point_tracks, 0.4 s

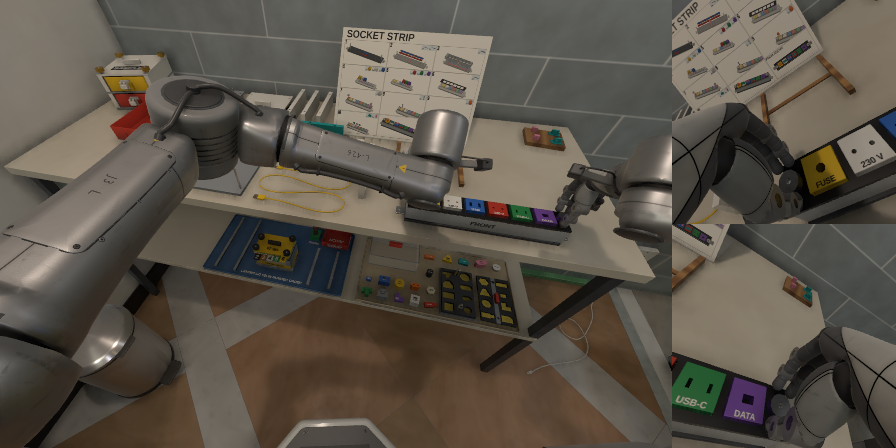R 495 -21 611, 0 65 76, 49 -66 57, 28, tips 15 28 134, 26 73 135, 6 73 135, -11 43 70. L 184 -74 658, 0 65 76, -10 75 -65, 29, tips 15 -28 134, 24 -73 136, 7 -72 135, -11 -44 70. Base. Camera 1363, 0 -66 -75
0: (604.6, 168.6, 0.520)
1: (564.3, 220.5, 0.597)
2: (565.1, 206.1, 0.624)
3: (0.015, 0.028, 0.134)
4: (0.026, 0.073, 0.135)
5: (0.006, 0.073, 0.135)
6: (-0.011, 0.043, 0.070)
10: (426.9, 146.6, 0.567)
11: (415.1, 198.3, 0.642)
12: (413.4, 184.0, 0.674)
13: (0.015, -0.028, 0.134)
14: (0.024, -0.073, 0.136)
15: (0.007, -0.072, 0.135)
16: (-0.011, -0.044, 0.070)
base: (0.000, 0.000, 0.000)

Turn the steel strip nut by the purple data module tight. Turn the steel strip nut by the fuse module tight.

0: (604.6, 168.2, 0.520)
1: (568.4, 221.1, 0.595)
2: (561.4, 205.1, 0.626)
3: (0.015, 0.029, 0.134)
4: (0.027, 0.073, 0.135)
5: (0.007, 0.073, 0.135)
6: (-0.011, 0.044, 0.071)
10: (427.2, 146.3, 0.567)
11: (418.6, 198.0, 0.642)
12: (410.6, 184.2, 0.673)
13: (0.015, -0.029, 0.134)
14: (0.025, -0.073, 0.135)
16: (-0.011, -0.044, 0.071)
